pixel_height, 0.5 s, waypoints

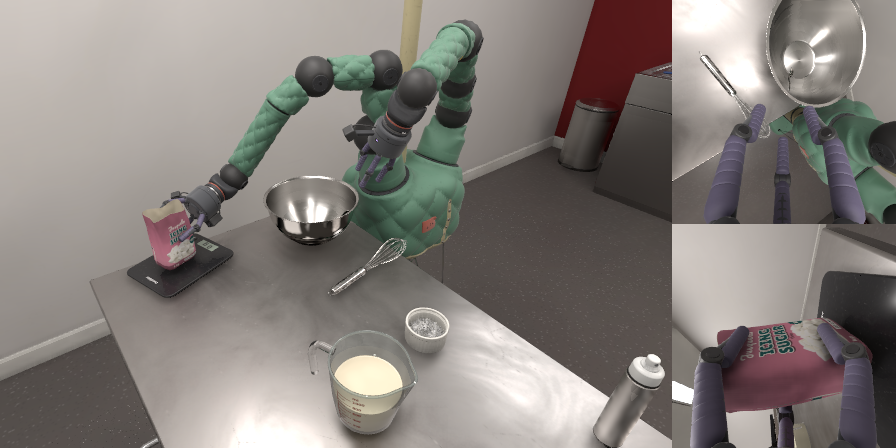R -404 595 878, -53 22 -82, -32 85 43, 85. L 81 458 925, -34 91 25, -59 -41 69, 51. Camera 704, 1 54 84, 100 -1 0

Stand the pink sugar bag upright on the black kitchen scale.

R167232107500500500495 L366175246
